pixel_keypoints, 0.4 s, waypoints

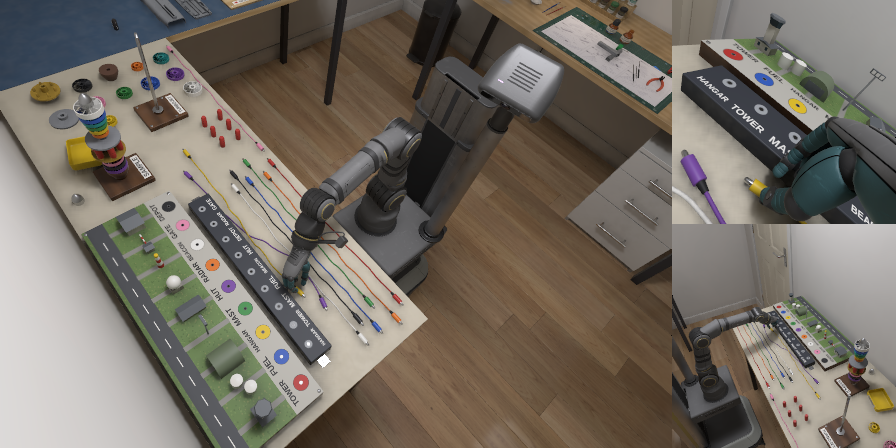R -90 151 1026, 7 67 73, -67 58 -47, 6, tips 13 26 104, 13 53 105, 5 37 63. Base. Camera 987, 13 -53 -84

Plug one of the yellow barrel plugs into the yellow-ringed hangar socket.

R458552527468589526459602523t500500500i500500500m500500500 B500500500
